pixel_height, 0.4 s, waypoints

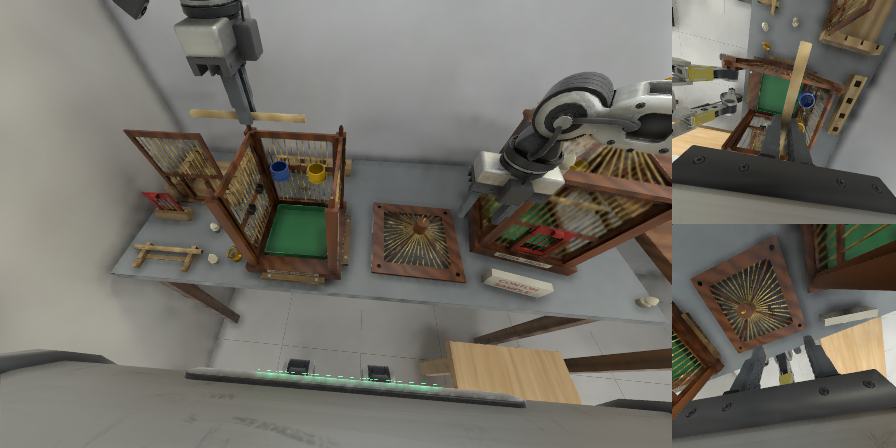R 283 348 269, 0 100 0, 96 0 -27, 54. L -145 193 356, 0 100 -1, 9 1 100, 11. Base. Head 4 55. Camera 550, 0 82 58, 100 0 0

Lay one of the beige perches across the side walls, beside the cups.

R479213202501500500500 L284136302501500500489 B500500500
